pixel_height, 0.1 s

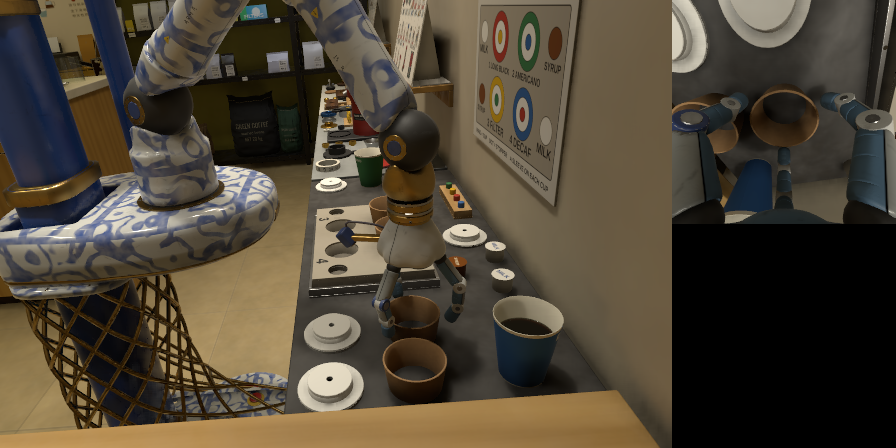R 73 408 548, -1 100 -1, 70 1 71, 91, tips 0 -53 147, 46 27 147, -47 27 147. Base. Camera 453, -4 43 90, 100 9 0

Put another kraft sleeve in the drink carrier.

R411311041500500500501t500500500i500500500m500500500 B500500500
